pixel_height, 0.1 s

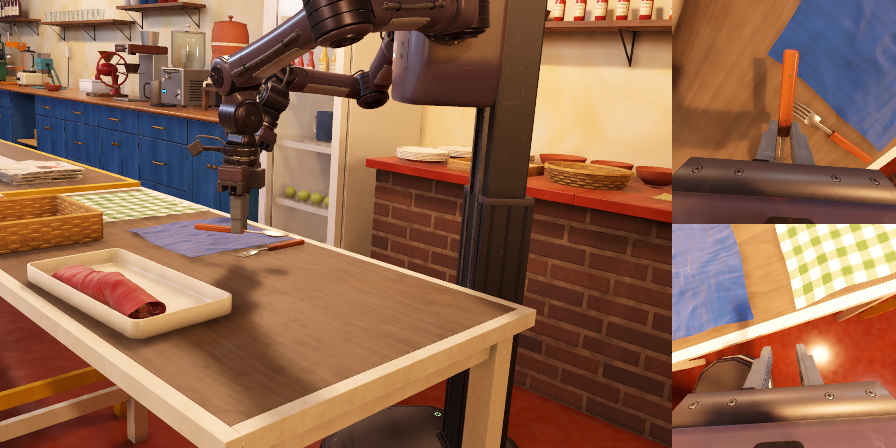R -223 261 1668, -32 91 -28, -53 7 85, 30. L -170 294 1221, 0 100 0, 21 0 98, 15. Base. Camera 362, 1 22 97, 100 -5 0

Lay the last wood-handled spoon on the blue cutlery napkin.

R243172101 L238223069500517501495 B500500500
